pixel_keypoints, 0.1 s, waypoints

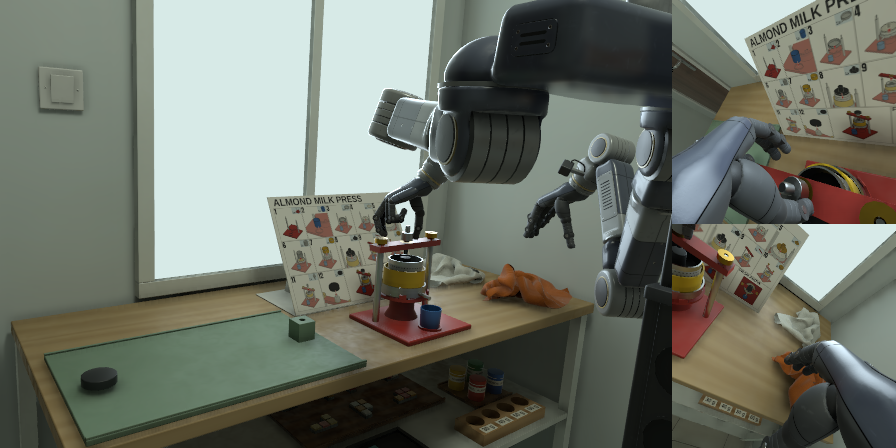R 492 32 1257, -6 98 18, -50 -18 85, 96, tips 15 -12 123, 21 106 124, 4 106 125, -13 107 122, -28 104 102. L 148 21 1270, -6 98 18, 98 9 -17, 58, tips 22 -9 125, 24 -81 126, 6 -82 125, -10 -40 66, -21 -39 60. Base. Camera 452, 6 -98 -18

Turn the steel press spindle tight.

R717442500732527500690512501 L562437492573515492543512491t494499500i500500500r500500500l500500500 B500500500
